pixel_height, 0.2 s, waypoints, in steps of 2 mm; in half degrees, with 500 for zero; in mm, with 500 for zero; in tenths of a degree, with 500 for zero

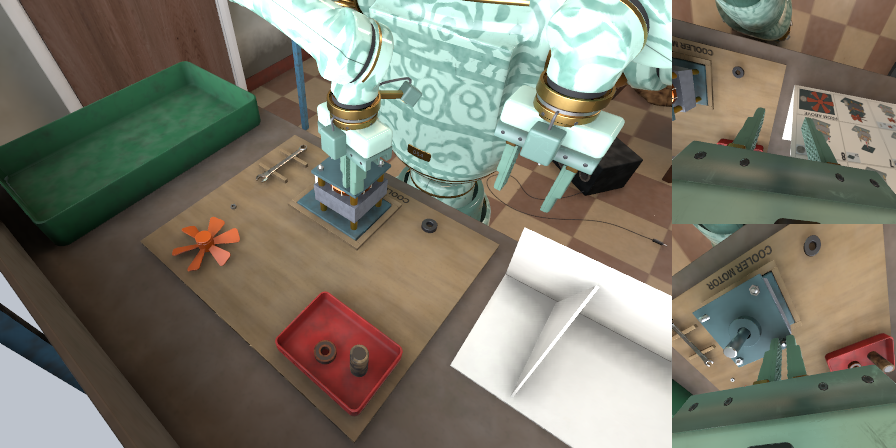R 13 424 444, 0 100 -1, 59 0 -81, 9. L 234 364 359, 0 100 0, 76 0 -65, 52. Base. Camera 1375, -2 76 65, 100 3 0

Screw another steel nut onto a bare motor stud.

R353182475500558500491 L525189506 B500500500
